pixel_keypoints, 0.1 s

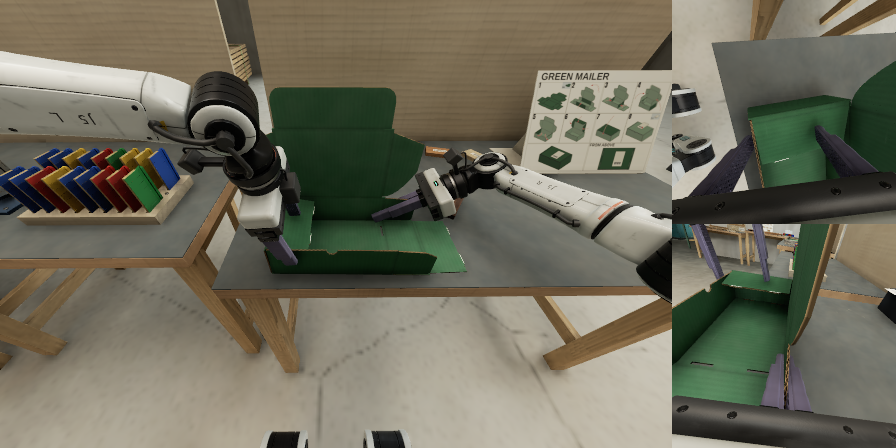R 105 -22 571, -87 35 35, 1 -69 72, 3. L -88 20 449, 9 50 86, -3 -86 50, 100. Base. Head 0 44. Camera 1180, 0 -72 -69

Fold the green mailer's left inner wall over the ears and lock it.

R585459501540490505538484496 L441467548459484539451566518 B500500500
